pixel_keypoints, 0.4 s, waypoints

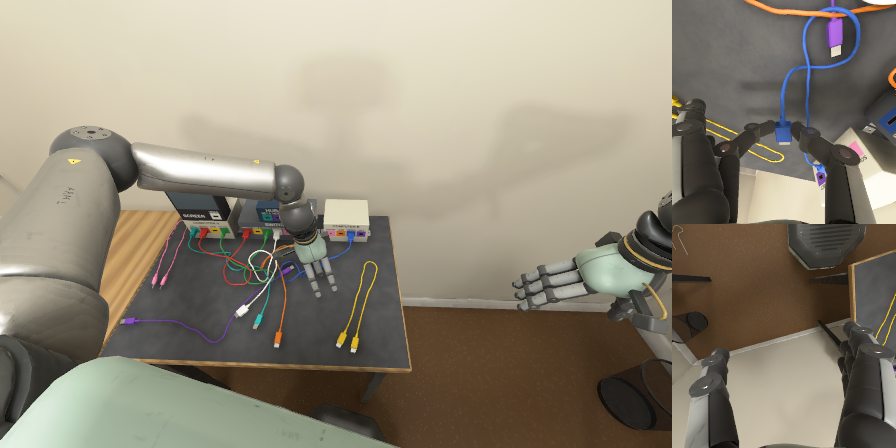R 414 141 450, 0 67 75, -97 -19 17, 126, tips 0 -75 145, 23 74 147, 0 74 147, -23 74 147. L -51 119 733, 15 61 78, -30 -72 62, 14, tips 0 16 144, 23 -90 139, 0 -16 146, -23 -89 140. Base. Camera 706, 0 -67 -75

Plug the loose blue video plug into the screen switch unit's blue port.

R787562499i500500500m500500500r500500500 L464513534469539531474543551t500483493i500509505m500525487r500507504 B500500500
